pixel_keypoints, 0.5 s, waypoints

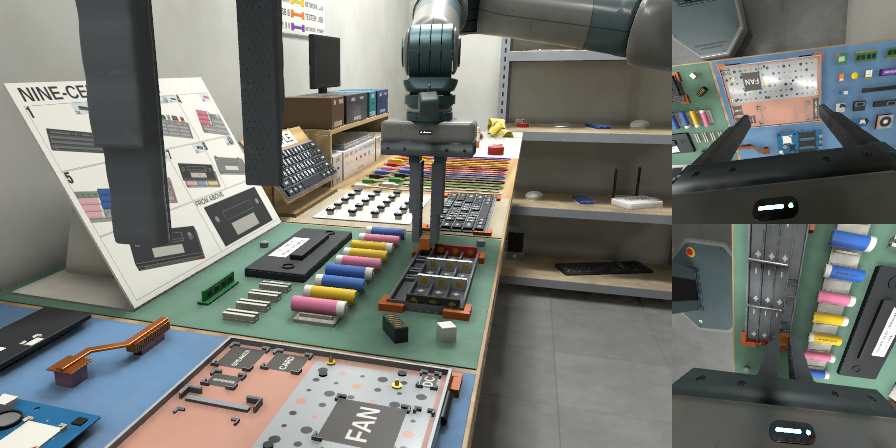R 133 14 857, 1 96 26, -95 -7 31, 14. L -67 -21 323, 1 97 26, -28 25 -93, 128. Base. Camera 277, -1 -97 -26

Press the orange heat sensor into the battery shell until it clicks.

R590408505597529505578526503 L363117500 B500500500
